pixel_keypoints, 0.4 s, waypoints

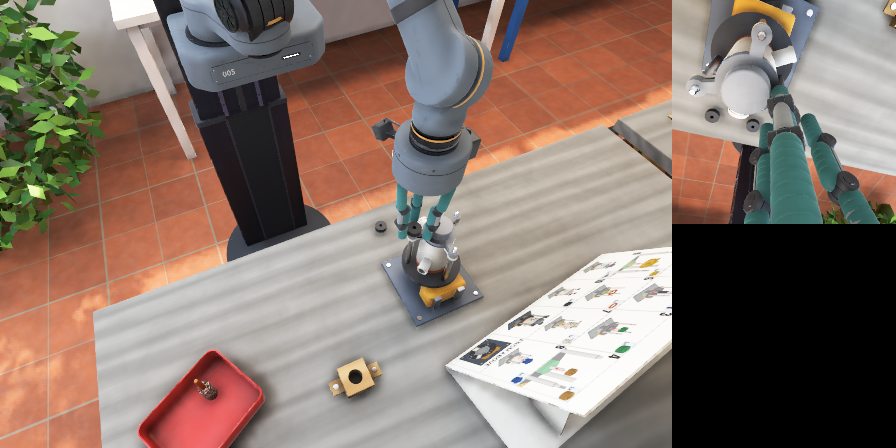R 134 4 685, 4 58 81, -9 81 -58, 32. Base. Camera 1581, -4 -58 -81

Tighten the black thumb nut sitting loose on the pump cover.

R587431500577489494578516506 B500500500
